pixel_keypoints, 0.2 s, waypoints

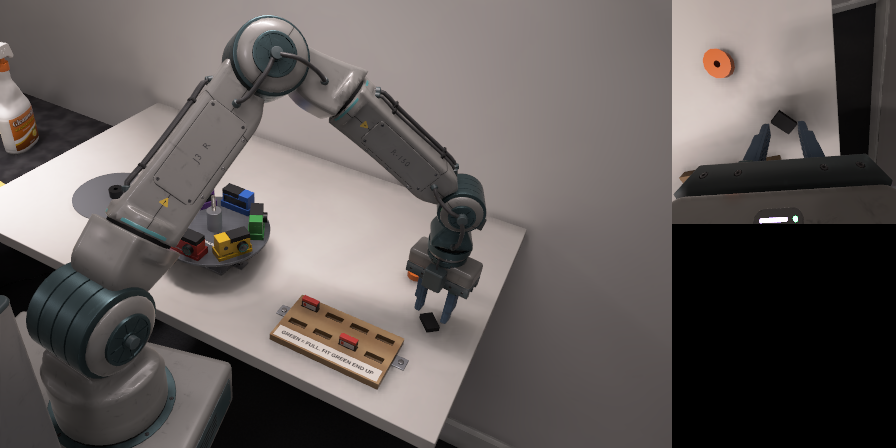R 167 146 1020, -9 79 60, 82 40 -41, 39. Camera 759, 8 -79 -61

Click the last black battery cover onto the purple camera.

R608547500577625486612625515
